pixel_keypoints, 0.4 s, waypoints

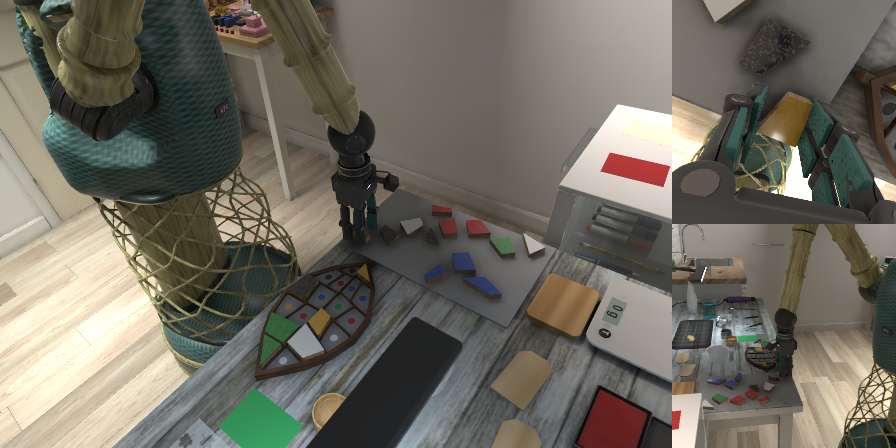R 52 7 948, 10 75 66, -51 60 -61, 42. Camera 668, -10 -75 -65

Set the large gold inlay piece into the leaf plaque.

R516424478527482477513505482
